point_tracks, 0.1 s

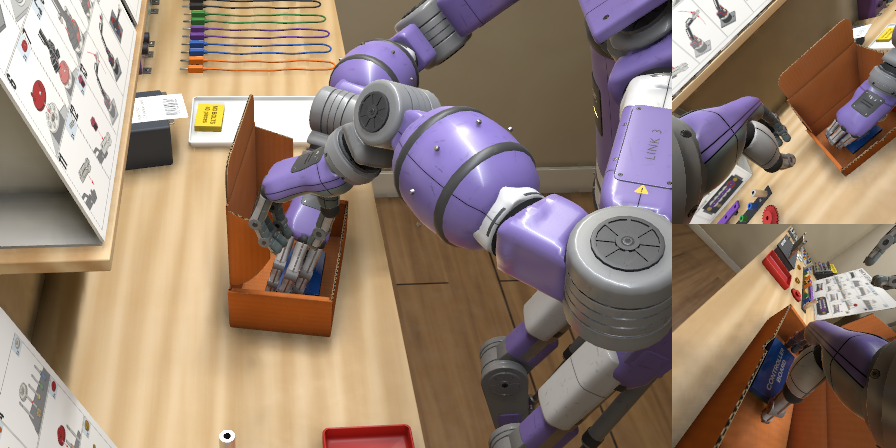R -56 62 1338, -35 74 57, -9 58 -81, 96, tips 15 -12 123, 21 105 124, 4 106 125, -13 107 122. L -43 13 1123, -5 78 62, 96 21 -18, 21, tips 15 -29 125, 21 -64 126, 4 -65 125, -13 -65 121. Base. Camera 909, 4 -78 -62
0: (323.9, 202.7, 1.269)
1: (299.6, 242.8, 1.385)
2: (289.0, 294.5, 1.291)
3: (0.015, -0.012, 0.123)
4: (0.021, 0.105, 0.124)
5: (0.004, 0.106, 0.125)
6: (-0.013, 0.107, 0.122)
10: (300.7, 149.4, 1.048)
11: (314.5, 238.2, 1.119)
12: (281.1, 230.8, 1.127)
13: (0.015, -0.029, 0.125)
14: (0.021, -0.064, 0.126)
15: (0.004, -0.065, 0.125)
16: (-0.013, -0.065, 0.121)
base: (0.000, 0.000, 0.000)

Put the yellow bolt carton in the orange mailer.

0: (327.5, 188.6, 1.257)
1: (302.7, 230.2, 1.373)
2: (292.3, 281.5, 1.279)
3: (0.016, -0.012, 0.123)
10: (300.7, 149.4, 1.048)
11: (314.7, 238.3, 1.119)
12: (281.0, 230.8, 1.127)
15: (0.004, -0.065, 0.126)
16: (-0.013, -0.066, 0.121)
